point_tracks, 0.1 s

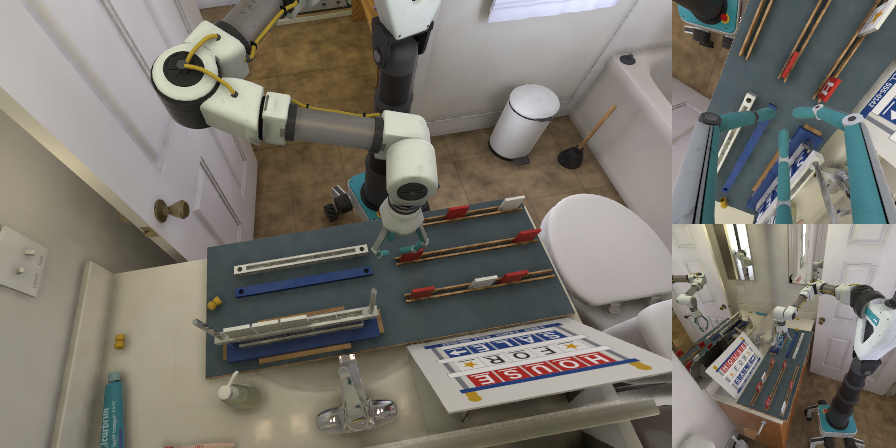R 132 52 821, 4 46 89, 16 88 -46, 28, tips 0 -20 199, 18 10 199, -18 10 200. Base. Camera 945, -5 -47 -88
0: (398.2, 221.8, 0.714)
1: (389.9, 236.4, 0.832)
2: (394.7, 255.4, 0.810)
3: (0.000, -0.020, 0.199)
4: (0.018, 0.010, 0.199)
5: (-0.018, 0.010, 0.200)
base: (0.000, 0.000, 0.000)

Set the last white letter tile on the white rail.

0: (423.9, 211.4, 0.739)
1: (412.7, 227.4, 0.856)
2: (418.0, 245.5, 0.834)
3: (0.000, -0.021, 0.199)
4: (0.018, 0.011, 0.199)
